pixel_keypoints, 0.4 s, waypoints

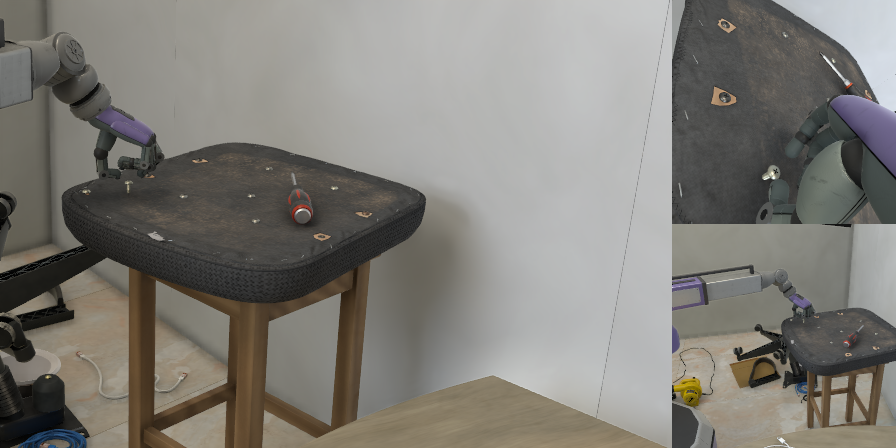R -329 -69 1724, -7 93 35, 93 -7 36, 9, tips 17 28 104, 17 68 105, 6 36 87, -9 32 78, -18 32 70. Camera 783, 7 -93 -35

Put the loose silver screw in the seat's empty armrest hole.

R293344504283453503304451504t500499499i500500500m500500500r500500500l501500500
